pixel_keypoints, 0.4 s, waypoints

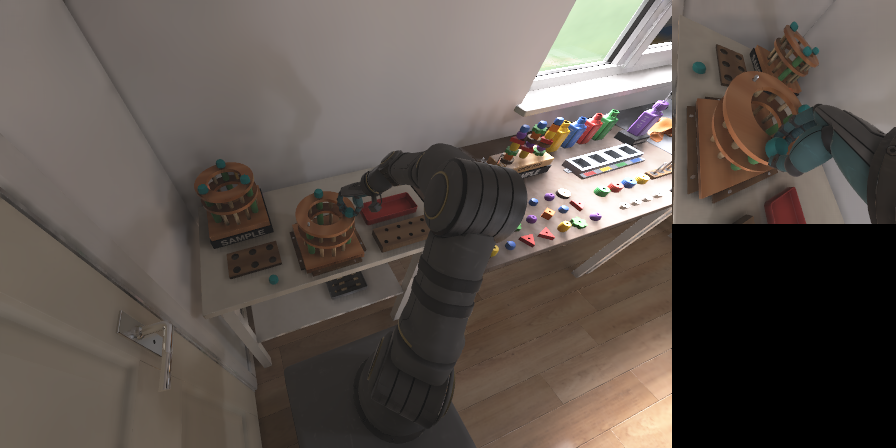R 38 -36 785, -1 65 76, -86 -40 33, 18, tips 9 22 104, 20 53 105, 4 54 105. Base. Camera 742, 0 -64 -76

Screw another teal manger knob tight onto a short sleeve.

R514431500516482503508478497t501499500i500501500m500501500 B500500500
